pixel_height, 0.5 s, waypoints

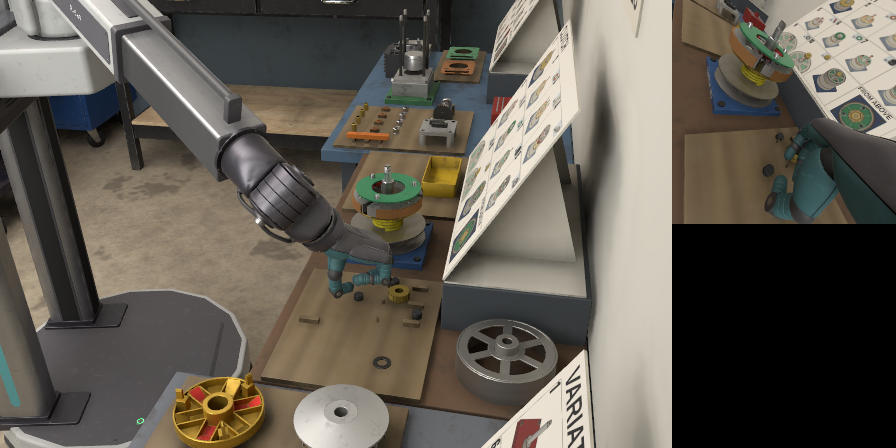R 16 629 891, 4 100 1, 90 -4 43, 9, tips 17 27 104, 18 66 106, 6 36 87, -9 32 79, -18 32 70. Base. Camera 660, -2 50 87, 100 4 0

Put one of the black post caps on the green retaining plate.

R359293021500500500498t500502500i499500500m499500500r500500499l501500500 B500500500
